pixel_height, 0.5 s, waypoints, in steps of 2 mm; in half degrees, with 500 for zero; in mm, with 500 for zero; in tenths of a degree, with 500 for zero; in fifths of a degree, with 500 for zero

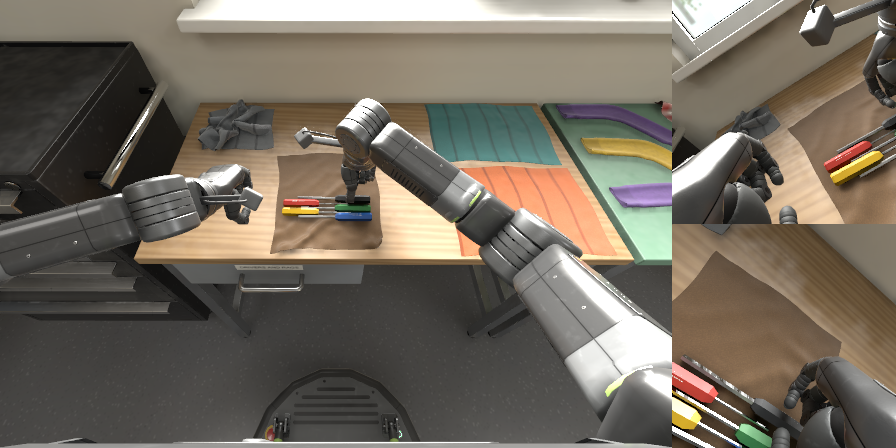R 33 532 437, -1 95 -31, 6 31 95, 10, tips 17 30 106, 18 66 107, 6 44 64, -10 42 58, -22 41 52. L -170 464 359, 14 97 17, 0 17 -98, 12, tips 17 -28 107, 17 -66 108, 7 -43 74, -10 -40 66, -21 -39 59. Base. Head 0 52. Camera 1337, 0 83 56, 100 0 0

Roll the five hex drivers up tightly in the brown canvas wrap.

R357194418517499504502t500498501i499501501m500499509r500499506l501498507 L248204436t500500500i500500500m500500500r500500500l501500500 B500500500 E499500
